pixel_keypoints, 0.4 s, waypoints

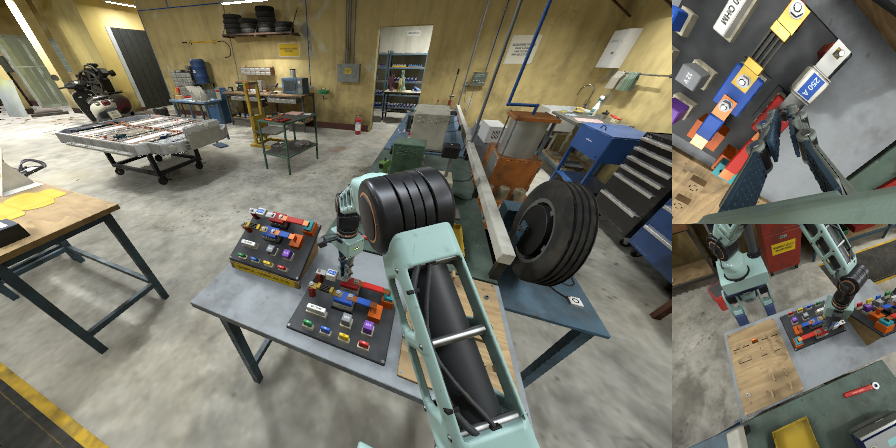R 33 173 785, -1 81 59, -57 -49 66, 12. Base. Camera 691, 0 -81 -59

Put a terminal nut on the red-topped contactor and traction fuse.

R509535500507575505509570497 B500500500
